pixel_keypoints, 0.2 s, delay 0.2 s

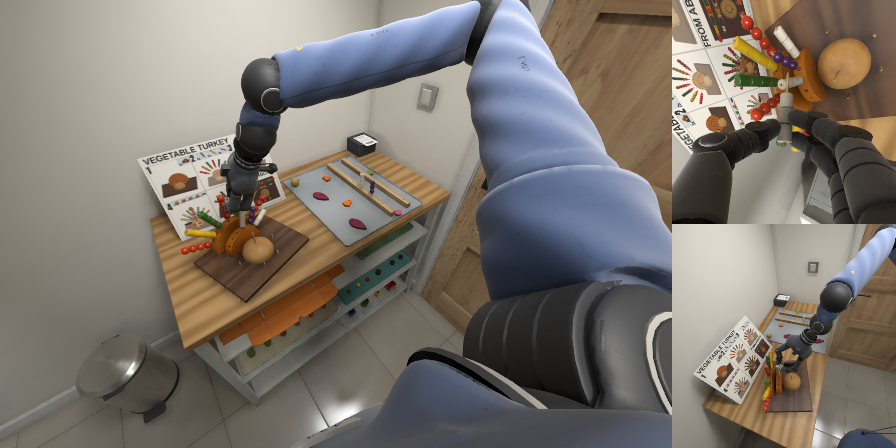R -292 -71 698, -50 42 76, 33 90 -28, 7, tips 0 -15 176, 15 13 177, -15 17 178. Base. Camera 667, 0 -72 -69

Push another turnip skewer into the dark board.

R372467443370490460373499466t500518492i500488495m500483493 B500500500
